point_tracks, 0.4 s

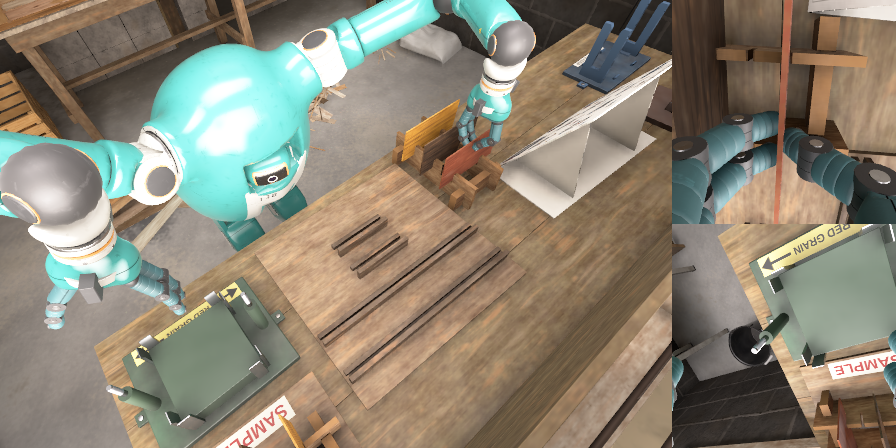R -292 115 499, -19 64 74, 94 -11 33, 126, tips 0 -75 146, 12 74 147, -12 74 147. L 312 -182 830, 5 55 83, 61 65 -46, 0, tips 0 5 145, 12 -9 146, -12 -9 146. Base. Camera 742, -7 -57 -82
0: (92.5, 257.7, 0.410)
1: (55.2, 318.7, 0.475)
2: (177.5, 298.7, 0.524)
3: (0.000, -0.075, 0.146)
4: (0.012, 0.074, 0.147)
5: (-0.012, 0.074, 0.147)
10: (489.9, 98.0, 0.730)
11: (477.3, 144.7, 0.825)
12: (470.4, 139.9, 0.834)
13: (0.000, 0.005, 0.145)
14: (0.012, -0.009, 0.146)
15: (-0.012, -0.009, 0.146)
base: (0.000, 0.000, 0.000)

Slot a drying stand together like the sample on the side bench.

0: (92.6, 257.4, 0.410)
1: (55.3, 318.5, 0.475)
2: (177.5, 298.6, 0.524)
10: (489.3, 101.2, 0.736)
11: (476.9, 147.3, 0.831)
12: (470.0, 142.5, 0.841)
13: (0.000, -0.014, 0.134)
14: (0.012, 0.007, 0.139)
15: (-0.012, 0.008, 0.139)
